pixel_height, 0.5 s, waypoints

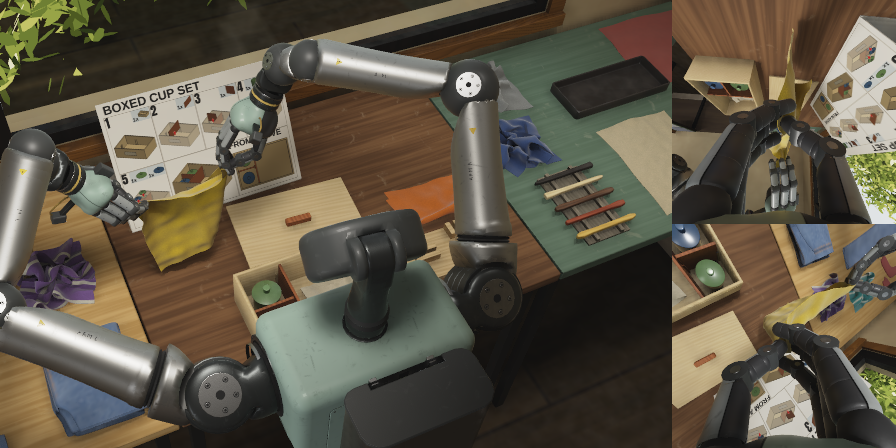R -139 1241 1136, -43 87 -26, -89 -45 -2, 0, tips 0 -5 144, 23 -3 145, 0 11 150, -23 -3 145. L -321 1283 1046, 56 79 25, -42 1 91, 0, tips 0 5 145, 23 4 145, 0 -8 149, -23 -9 144. Base. Camera 1554, 4 78 62, 100 -5 0

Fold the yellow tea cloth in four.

R222160304488530490500t500507497i500500500m500487495r500500500 L121201274496500508500t500492496i500500500m500511496r500505499 B500500500
